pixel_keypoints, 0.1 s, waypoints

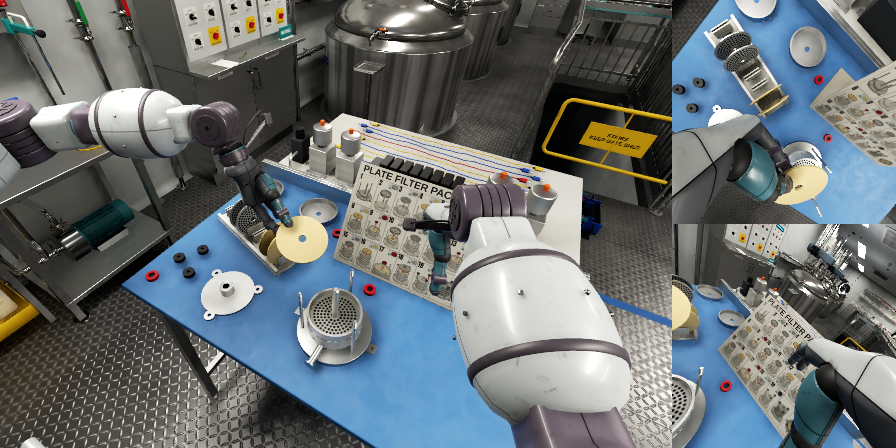R 200 66 703, -1 73 68, 14 -67 72, 119, tips 21 -28 143, 30 144 145, 6 144 146. L -114 -3 761, 65 74 -17, 25 -42 -87, 0, tips 21 -47 153, 30 -66 155, 6 -68 154. Base. Camera 773, 2 -73 -68

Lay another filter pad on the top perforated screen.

R607481499t499500500i500501500 L439484522470531486469538484t501490497i500507497m500502499 B500500500
